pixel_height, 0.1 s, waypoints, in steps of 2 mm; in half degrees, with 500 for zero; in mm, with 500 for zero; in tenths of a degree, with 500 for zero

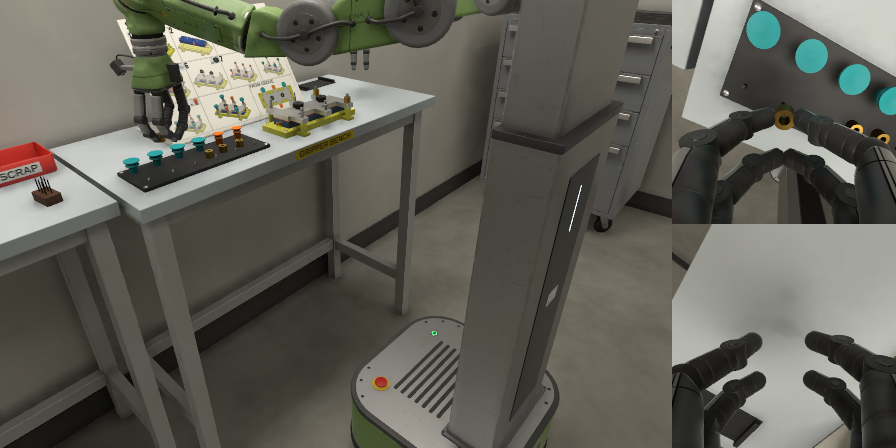R 65 304 1453, 0 100 0, -6 0 -100, 33, tips 19 -24 147, 18 25 147, -18 24 147, -18 -24 147. L -333 308 875, -1 100 0, 32 0 95, 11, tips 18 13 146, 18 -14 146, -18 -6 144, -18 6 144. Base. Camera 1258, -1 51 86, 100 2 0

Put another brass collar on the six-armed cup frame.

R359062477500500500501i500500500m500500500r500500500 L203115484500500499489t500492496i500512496m500506497r500494497 B500500500
